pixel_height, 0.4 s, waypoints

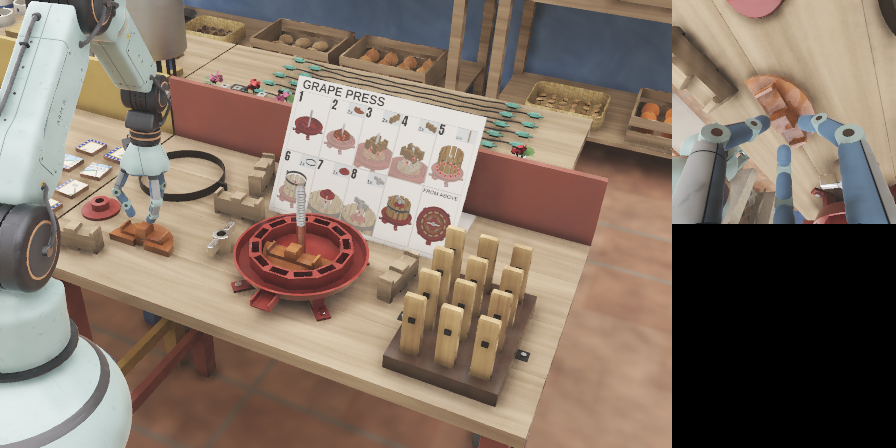R -376 876 1274, -9 98 -19, 99 11 9, 37, tips 0 -26 147, 23 13 147, -23 13 147. Base. Camera 946, 1 58 82, 100 -2 0

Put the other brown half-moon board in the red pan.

R147223040500500500501t500500500i500500499m500500500 B500500500
